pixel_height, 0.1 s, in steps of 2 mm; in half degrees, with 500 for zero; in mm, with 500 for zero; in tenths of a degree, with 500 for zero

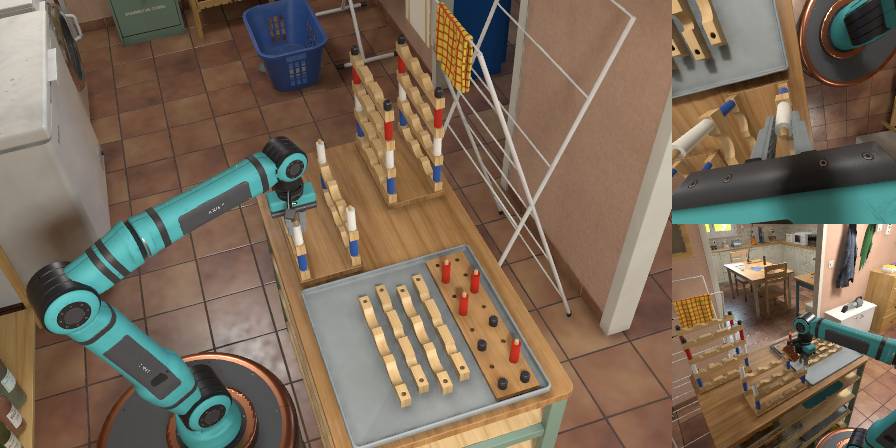R -204 1257 1230, 0 100 0, -96 0 -28, 21. Base. Camera 2300, -6 71 70, 100 8 0

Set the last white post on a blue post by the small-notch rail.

R296227521500500500521 B500500500
